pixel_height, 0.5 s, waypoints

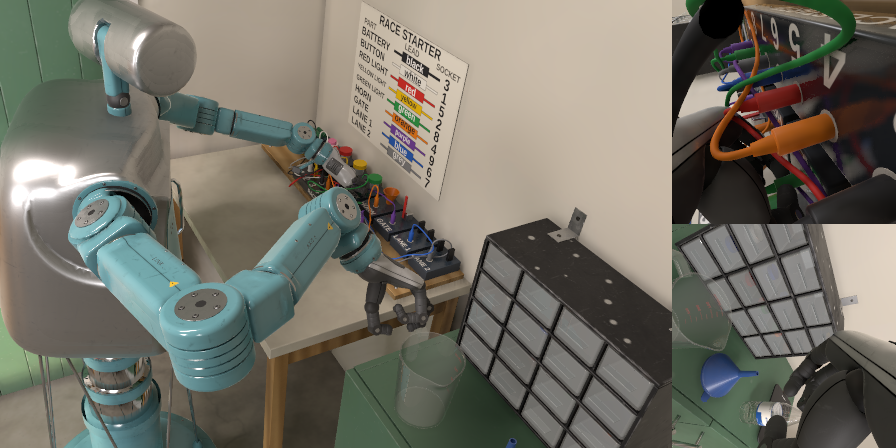R 163 697 707, 14 87 -48, 96 0 29, 12, tips 17 28 107, 17 66 108, 7 43 74. L 164 937 1523, 72 56 40, -48 -1 88, 0, tips 16 -35 106, 18 -56 109, 6 -45 63. Base. Camera 994, 5 58 82, 100 -9 0

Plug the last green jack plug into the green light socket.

R400335296t500500500i500501500m500500500 L363185055500500500513t500509501i499489499m500501506
